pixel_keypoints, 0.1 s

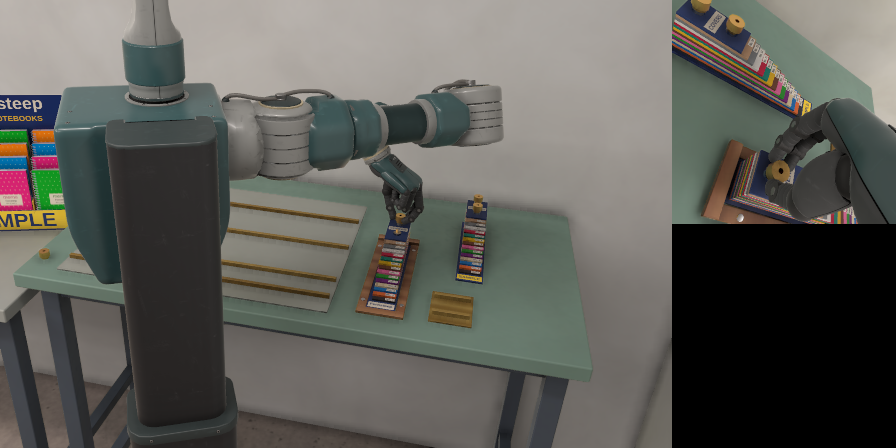R 136 -19 1484, -5 87 48, 93 21 -29, 13, tips 14 32 124, 24 60 125, 6 60 125, -10 42 56, -22 41 51. Base. Camera 768, 4 -88 -48

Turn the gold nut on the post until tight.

R568407501560484501566488499t502512497i499496499m500495498r500501499l501499501 B500500500
